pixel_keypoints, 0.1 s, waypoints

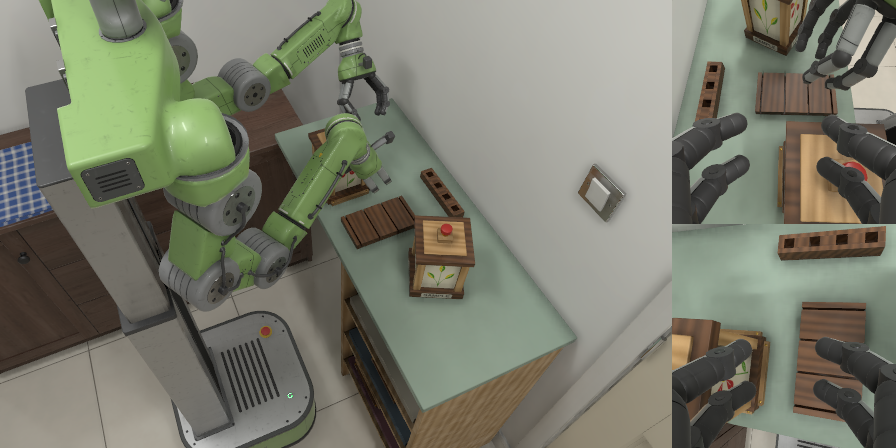R 92 -131 1362, 29 20 94, 50 80 -33, 47, tips 18 -31 147, 18 31 146, -18 31 146, -18 -31 146. L 80 -283 1393, 26 93 26, -92 32 -25, 55, tips 18 35 147, 18 -36 146, -18 -35 147, -18 35 147. Base. Camera 1188, -1 -60 -80

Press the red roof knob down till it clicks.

R524399500528405501543439498t500500499m500500500r500500500 L529262506529336506552326504t500500500i500500500m500500500r500500500 B500499500
